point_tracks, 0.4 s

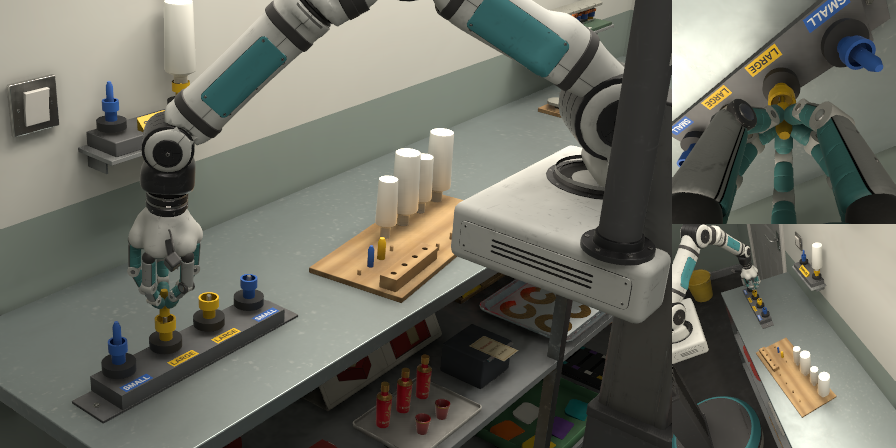R -256 107 1498, -11 87 48, -76 -38 53, 9, tips 0 -13 146, 12 -4 147, 7 10 146, -7 10 146, -12 -4 147. Base. Camera 865, 4 -90 -42
0: (165.4, 224.3, 1.441)
1: (169.8, 298.4, 1.491)
2: (156.9, 290.3, 1.506)
3: (0.000, -0.013, 0.146)
4: (0.012, -0.004, 0.147)
5: (0.007, 0.010, 0.146)
6: (-0.007, 0.010, 0.146)
7: (-0.012, -0.004, 0.147)
base: (0.000, 0.000, 0.000)

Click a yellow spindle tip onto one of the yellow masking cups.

0: (165.4, 229.5, 1.445)
1: (171.2, 303.9, 1.493)
2: (157.2, 295.2, 1.510)
3: (0.000, 0.008, 0.132)
4: (-0.018, 0.003, 0.125)
5: (-0.009, -0.013, 0.125)
6: (0.009, -0.015, 0.124)
7: (0.017, 0.005, 0.125)
